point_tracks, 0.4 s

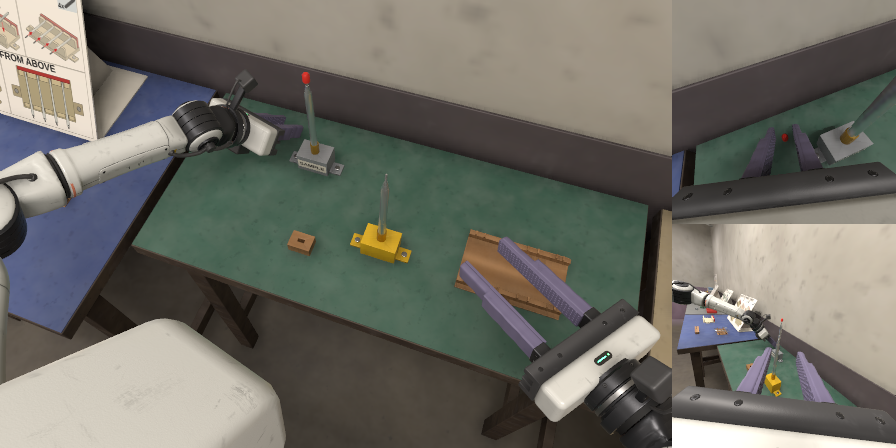R 176 44 586, -51 -64 58, 85 -48 22, 45. L -93 -189 993, 44 -17 88, 81 50 -31, 32. Camera 797, -4 -48 -87
0: (570.3, 342.2, 0.516)
1: (466.0, 276.0, 0.578)
2: (510.7, 247.4, 0.593)
10: (250.4, 125.5, 0.887)
11: (297.4, 131.3, 0.984)
12: (276.5, 119.6, 1.001)

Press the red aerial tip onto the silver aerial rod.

10: (251.5, 127.7, 0.892)
11: (297.3, 132.7, 0.990)
12: (278.1, 122.0, 1.005)
